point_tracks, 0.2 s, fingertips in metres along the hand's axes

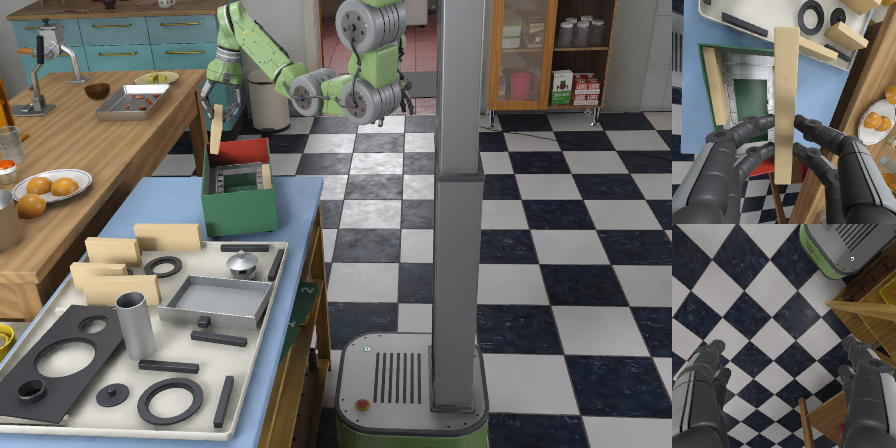R 192 -367 2419, 5 87 49, -76 35 -55, 126, tips 18 -74 147, 18 74 147, -18 74 147, -18 -74 147. L -314 -294 1899, -23 87 44, -96 -14 -23, 15, tips 18 16 146, 18 -16 146, -18 -16 146, -18 16 146. Base. Camera 1756, -5 -87 -49
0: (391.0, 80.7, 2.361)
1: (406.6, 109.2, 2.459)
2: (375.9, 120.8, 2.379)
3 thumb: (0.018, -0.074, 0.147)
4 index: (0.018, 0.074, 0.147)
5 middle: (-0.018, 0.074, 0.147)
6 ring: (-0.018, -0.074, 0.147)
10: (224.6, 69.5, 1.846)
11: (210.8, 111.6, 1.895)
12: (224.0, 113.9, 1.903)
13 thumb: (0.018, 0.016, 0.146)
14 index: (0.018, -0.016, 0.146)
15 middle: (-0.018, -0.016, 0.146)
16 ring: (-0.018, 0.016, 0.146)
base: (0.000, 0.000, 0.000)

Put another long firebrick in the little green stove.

0: (391.1, 84.1, 2.366)
1: (406.6, 112.4, 2.465)
2: (376.1, 124.1, 2.385)
10: (225.3, 73.3, 1.850)
11: (214.2, 115.7, 1.901)
12: (221.9, 117.0, 1.906)
13 thumb: (0.018, -0.005, 0.136)
14 index: (0.018, 0.015, 0.130)
15 middle: (-0.018, 0.016, 0.129)
16 ring: (-0.018, -0.016, 0.129)
